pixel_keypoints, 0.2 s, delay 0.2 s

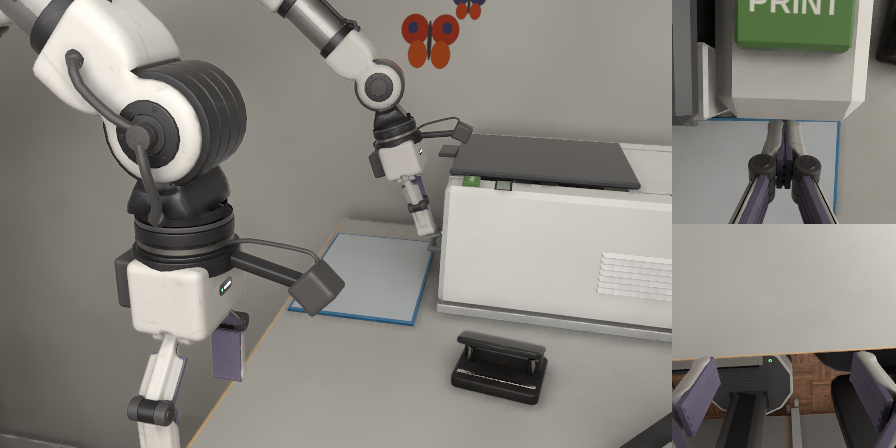R -99 141 491, -1 94 35, -26 34 -90, 96. L 134 1 1008, 32 91 25, -26 34 -90, 0. Camera 484, 1 -94 -35

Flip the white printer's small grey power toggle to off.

R354562501 L543345513564465496570448529
